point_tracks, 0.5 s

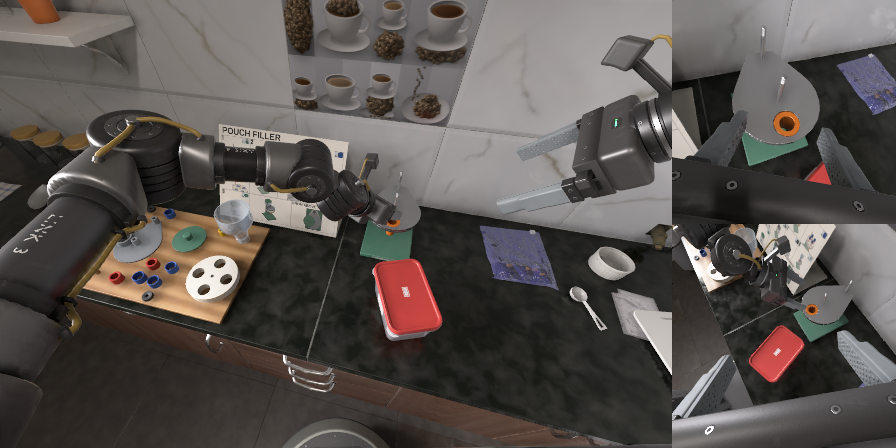R 255 -66 382, -50 21 84, 54 -69 49, 110. L 116 -43 679, 52 4 86, 72 52 -46, 76. Base. Camera 709, 0 -66 -75
0: (643.7, 133.8, 0.281)
1: (508.1, 206.2, 0.351)
2: (528.1, 148.9, 0.414)
10: (360.9, 200.2, 0.576)
11: (398.3, 215.4, 0.657)
12: (367.1, 196.3, 0.701)
base: (0.000, 0.000, 0.000)

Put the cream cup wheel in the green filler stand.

0: (642.1, 133.3, 0.281)
1: (506.9, 205.9, 0.351)
2: (527.1, 148.6, 0.414)
10: (306.1, 216.5, 0.550)
11: (345.9, 236.0, 0.640)
12: (314.8, 217.3, 0.679)
